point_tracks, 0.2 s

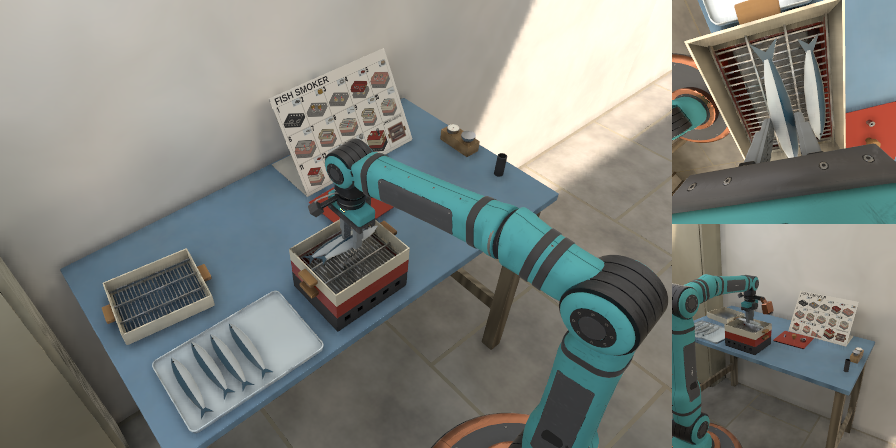R 37 33 1315, 3 70 72, -62 -55 56, 30. Base. Camera 1933, -3 -70 -72
0: (350.1, 199.8, 1.229)
1: (357.7, 243.5, 1.301)
2: (344.0, 231.4, 1.329)
base: (0.000, 0.000, 0.000)

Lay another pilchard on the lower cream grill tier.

0: (350.0, 201.0, 1.232)
1: (357.5, 244.4, 1.304)
2: (344.2, 232.6, 1.331)
